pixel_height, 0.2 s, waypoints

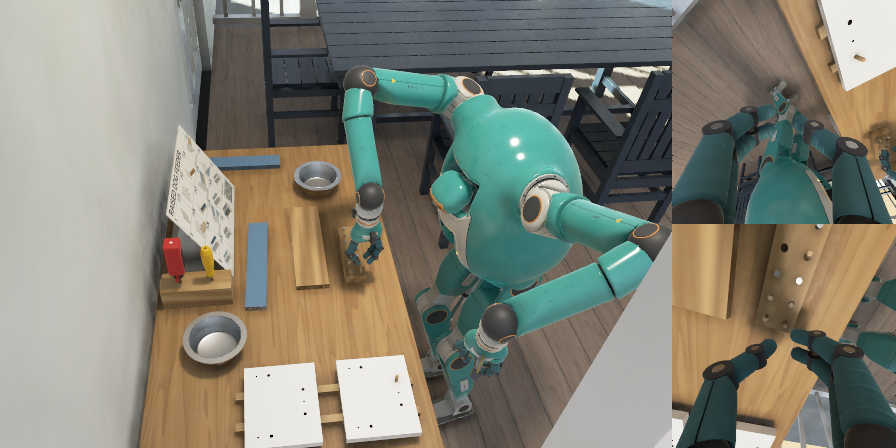R 120 1187 1125, -1 100 1, 89 1 45, 15, tips 0 -17 146, 12 15 146, -12 15 146. L 351 1094 727, 3 96 26, -88 -10 46, 18, tips 0 18 145, 12 -17 147, -12 -17 146. Base. Camera 1283, 2 68 73, 100 -4 0

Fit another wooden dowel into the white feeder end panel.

R362259093500500499501t500500500i500500500m500500500 L474361189500500500501t500500500i500499500m500500500 B500500500
